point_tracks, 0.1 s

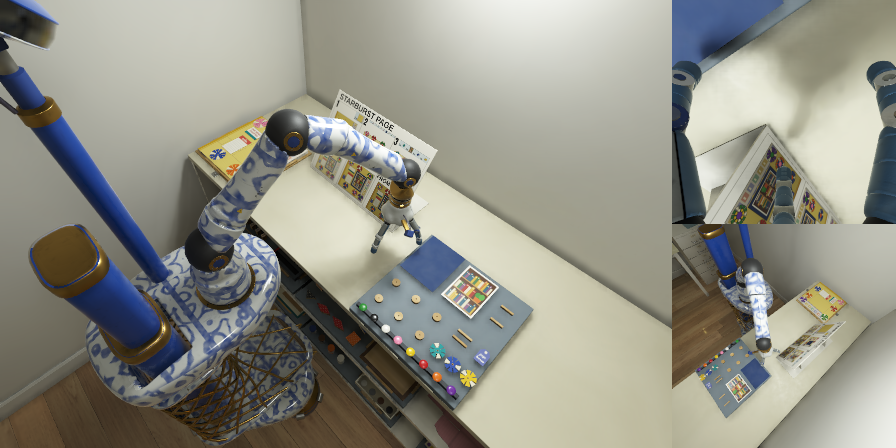R 171 32 1133, -2 64 77, -96 -23 17, 142, tips 0 -82 147, 71 41 147, -71 41 147. Base. Camera 983, 0 -62 -79
0: (397.2, 207.2, 1.041)
1: (417.9, 240.0, 1.120)
2: (365.5, 227.4, 1.147)
3: (0.000, -0.082, 0.147)
4: (0.071, 0.041, 0.147)
5: (-0.071, 0.041, 0.147)
base: (0.000, 0.000, 0.000)

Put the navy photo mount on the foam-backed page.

0: (397.6, 207.6, 1.040)
1: (418.2, 240.3, 1.119)
2: (365.8, 227.6, 1.146)
base: (-0.001, -0.044, -0.001)
